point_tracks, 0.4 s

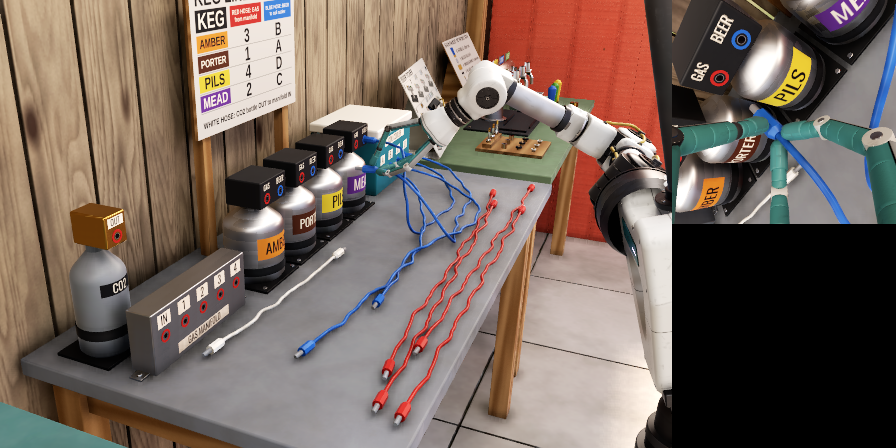R 100 -121 1563, -72 53 45, 63 77 10, 12, tips 0 -22 199, 7 0 195, -8 0 196. Base. Camera 643, 0 -93 -37
0: (421.0, 138.2, 1.510)
1: (375.0, 163.7, 1.562)
2: (383.9, 174.9, 1.565)
3: (0.000, -0.022, 0.199)
4: (0.007, 0.000, 0.195)
5: (-0.008, 0.000, 0.196)
base: (0.000, 0.000, 0.000)

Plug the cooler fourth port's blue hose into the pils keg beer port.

0: (412.0, 131.4, 1.537)
1: (367.7, 153.0, 1.601)
2: (377.4, 166.6, 1.602)
3: (0.000, -0.021, 0.199)
4: (-0.012, -0.003, 0.188)
5: (0.012, -0.005, 0.187)
